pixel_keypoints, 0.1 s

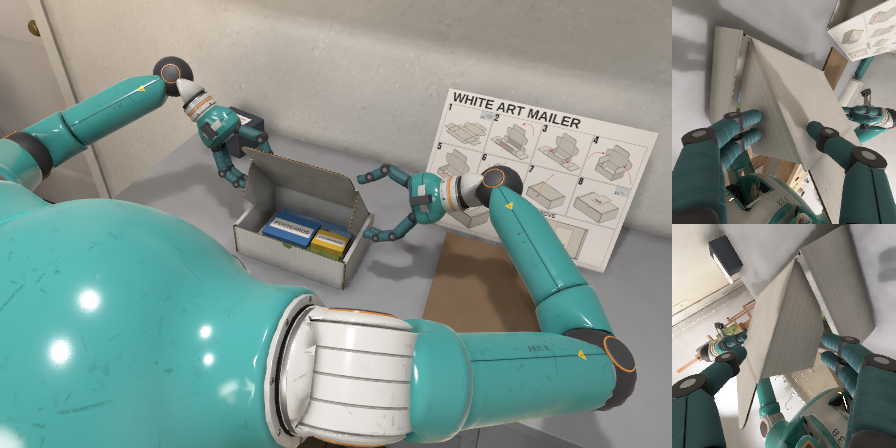R 62 -33 856, -85 10 52, 16 98 7, 83, tips 0 -51 145, 12 49 146, -12 50 147. L -154 -104 914, 64 73 24, 74 -49 -46, 50, tips 0 34 145, 12 -33 146, -12 -34 146. Base. Camera 1503, 5 -74 -67

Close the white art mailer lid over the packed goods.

R596475507533438502533516497t500500500i500500500m500500500 L380351500433408502412434499t500499499i500500500m500502501 B500500500
